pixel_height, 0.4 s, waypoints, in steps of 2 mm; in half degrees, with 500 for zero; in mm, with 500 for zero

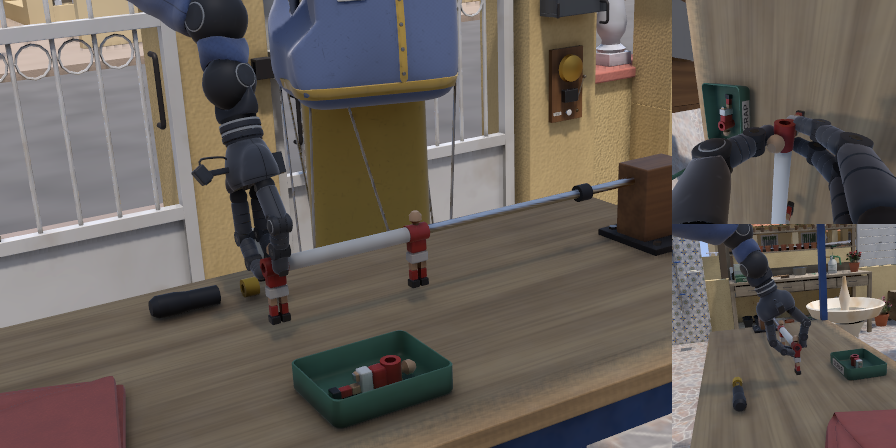R -118 459 1236, 18 92 -34, -42 38 82, 20, tips 0 -22 176, 15 21 178, -15 20 178. Camera 1378, -2 31 95, 100 7 0

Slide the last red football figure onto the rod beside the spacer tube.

R290257460500500500486t500519493i500486495m500485494
